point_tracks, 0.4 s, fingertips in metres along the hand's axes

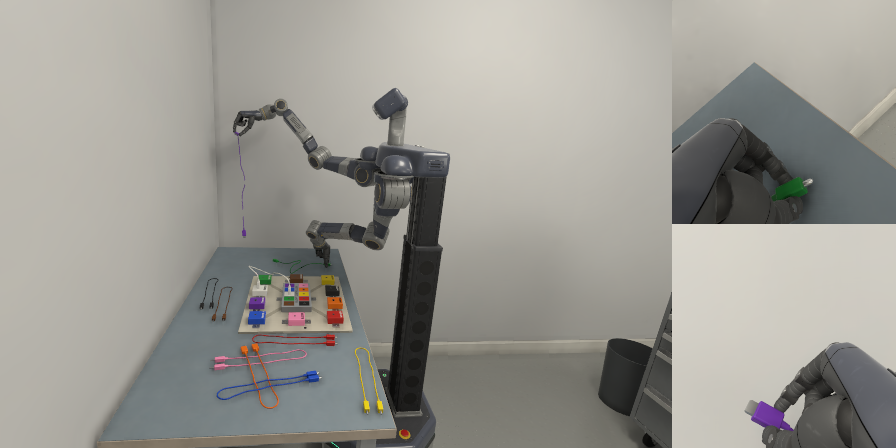R -461 -434 1690, -52 85 5, -82 -48 -31, 6, tips 16 31 125, 16 59 126, 6 44 65, -10 42 58, -21 41 53. L -45 196 1760, 8 96 25, -15 26 -95, 1, tips 15 -36 124, 16 -59 125, 6 -45 63, -10 -43 56, -22 -41 51. Base. Camera 1485, 5 -96 -27
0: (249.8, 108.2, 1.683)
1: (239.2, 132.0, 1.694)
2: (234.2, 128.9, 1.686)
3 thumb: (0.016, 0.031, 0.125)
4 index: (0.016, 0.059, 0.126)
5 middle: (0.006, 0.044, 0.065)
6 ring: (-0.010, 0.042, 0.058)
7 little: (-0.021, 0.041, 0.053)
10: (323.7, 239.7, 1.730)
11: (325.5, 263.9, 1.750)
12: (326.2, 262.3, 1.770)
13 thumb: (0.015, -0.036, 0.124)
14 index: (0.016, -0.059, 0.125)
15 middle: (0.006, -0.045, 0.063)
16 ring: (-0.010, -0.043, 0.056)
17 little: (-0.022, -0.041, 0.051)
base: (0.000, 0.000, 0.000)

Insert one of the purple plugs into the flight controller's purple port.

0: (249.9, 108.1, 1.683)
1: (238.7, 131.6, 1.693)
2: (234.9, 129.2, 1.686)
3 thumb: (0.016, 0.038, 0.123)
4 index: (0.017, 0.052, 0.124)
10: (323.8, 239.7, 1.729)
11: (325.5, 264.0, 1.748)
12: (326.4, 262.2, 1.771)
13 thumb: (0.015, -0.034, 0.124)
14 index: (0.016, -0.062, 0.125)
17 little: (-0.021, -0.041, 0.051)
